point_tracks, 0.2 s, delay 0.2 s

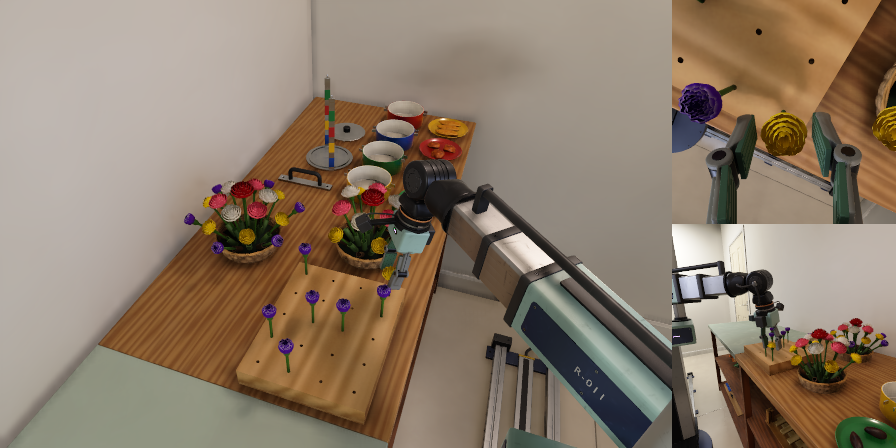R 111 99 994, -23 78 59, -19 -63 76, 46. Camera 773, 1 -77 -64
0: (408.8, 226.2, 0.924)
1: (394.4, 283.9, 0.969)
2: (385.6, 260.9, 1.019)

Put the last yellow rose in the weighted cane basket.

0: (409.0, 226.4, 0.924)
1: (392.8, 279.6, 0.979)
2: (387.3, 265.4, 1.010)
